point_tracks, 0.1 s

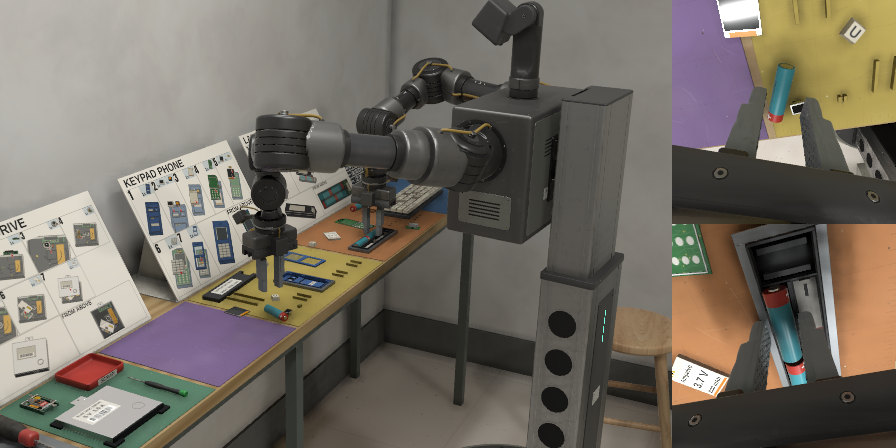R 98 16 2385, -1 95 31, 88 16 -44, 25. L -139 127 1910, -1 95 32, 78 -20 60, 30. Base. Camera 811, 1 -95 -32
0: (373.0, 185.4, 2.347)
1: (364.2, 227.5, 2.394)
2: (379.4, 230.2, 2.375)
10: (268.8, 229.3, 1.871)
11: (279.2, 279.6, 1.925)
12: (260.1, 285.2, 1.895)
base: (0.000, 0.000, 0.000)

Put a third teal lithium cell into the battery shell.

0: (373.0, 182.2, 2.344)
1: (363.0, 224.2, 2.393)
2: (380.6, 227.3, 2.370)
10: (268.7, 233.4, 1.874)
11: (279.1, 283.6, 1.928)
12: (260.1, 289.3, 1.898)
